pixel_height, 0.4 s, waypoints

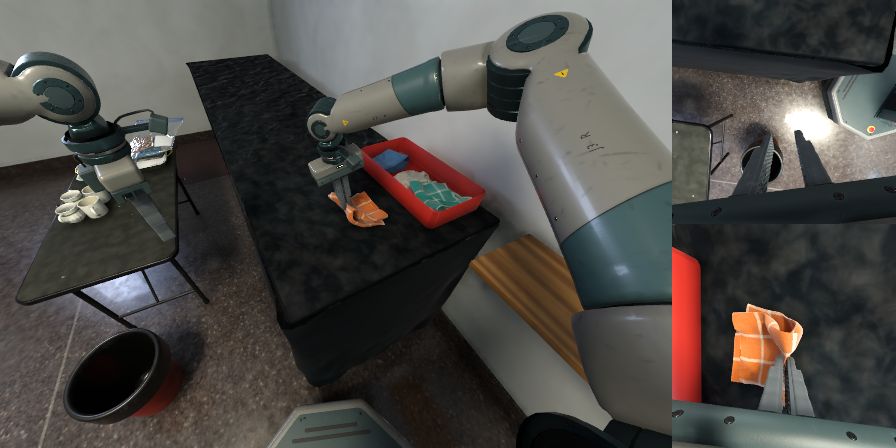R 29 468 535, 19 98 8, -89 21 -40, 4. L -351 361 337, 0 100 0, 67 0 -74, 34. Base. Head -6 46. Camera 522, 0 72 69, 100 0 0

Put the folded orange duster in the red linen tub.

R369151212506495486499 L163227161 B500500500
